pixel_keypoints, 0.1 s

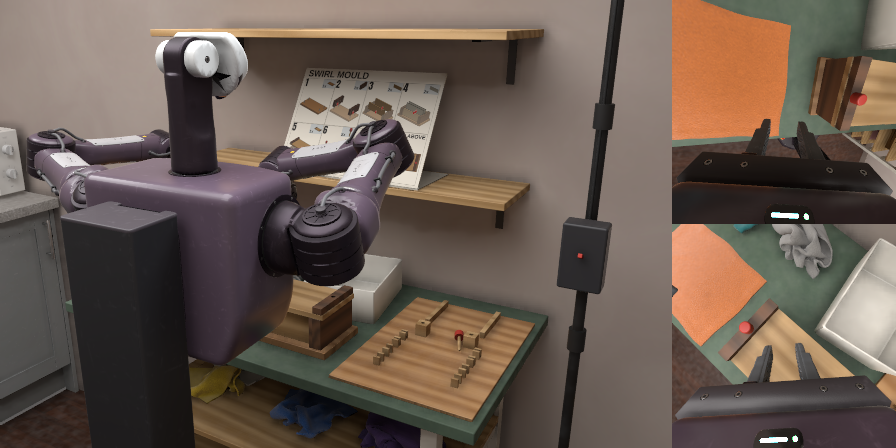R -152 83 1558, -12 73 68, 96 -9 27, 32. L -377 77 1633, 23 96 17, 83 -10 -55, 38. Base. Camera 1588, 0 -95 -30

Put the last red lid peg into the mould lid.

R455497494443553494463551492 L340476500 B500500500
